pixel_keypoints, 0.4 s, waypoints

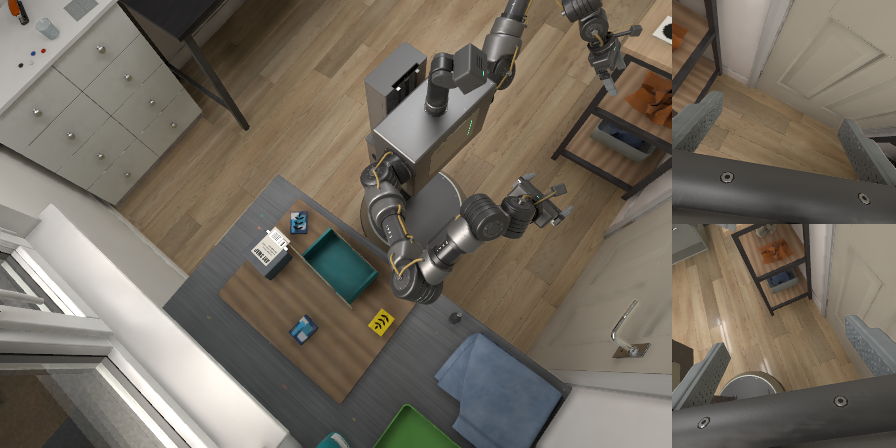R 539 -77 1079, 70 -30 64, 61 72 -33, 110. L 875 -453 1327, 65 58 49, -44 82 -37, 110. Base. Camera 1478, -14 -31 -94

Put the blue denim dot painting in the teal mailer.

R691473499691428499730481499 L765238499 B509499414
